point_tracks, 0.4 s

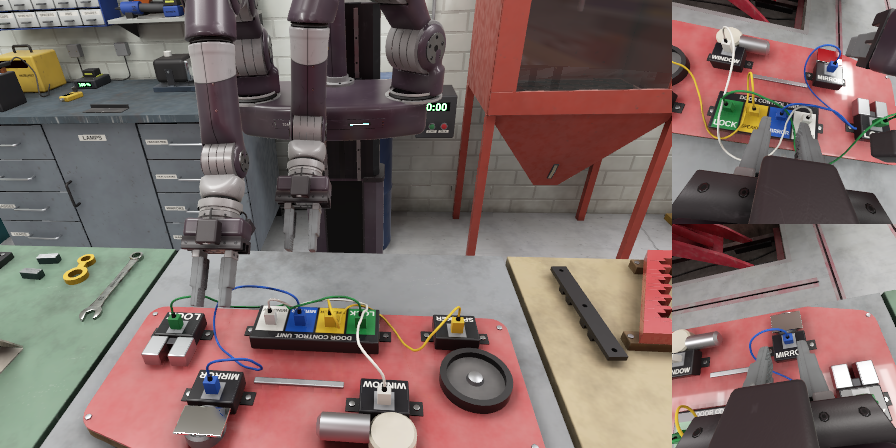R -190 114 658, -3 97 -24, -99 -1 11, 32. L -63 37 773, -4 97 -24, -99 -2 11, 32. Base. Camera 618, -5 -85 -52
0: (218.0, 221.5, 0.686)
1: (226.8, 298.3, 0.655)
2: (194.0, 297.5, 0.661)
10: (303.9, 179.9, 0.802)
11: (285.6, 243.1, 0.776)
12: (314.1, 243.7, 0.770)
base: (0.000, 0.000, 0.000)

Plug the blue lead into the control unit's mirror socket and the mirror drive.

done
